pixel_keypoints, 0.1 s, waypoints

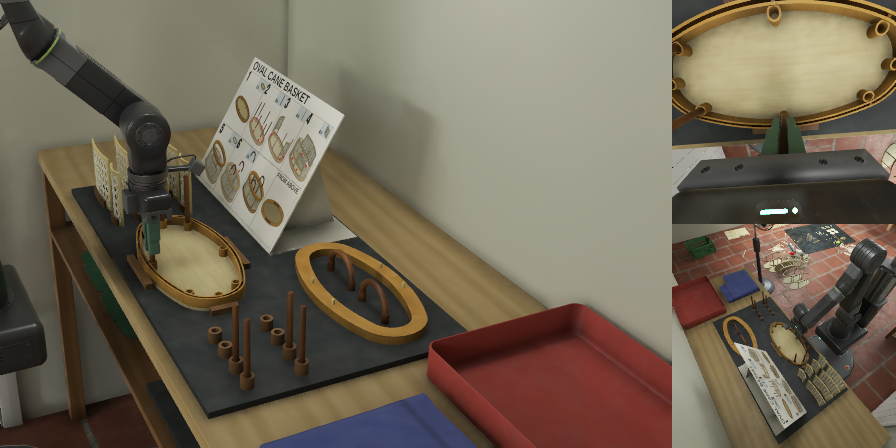R -332 39 1622, -4 90 44, 46 40 -79, 9. Base. Camera 824, 4 -90 -44

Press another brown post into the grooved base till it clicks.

R314443501313526506321542496 B500500500
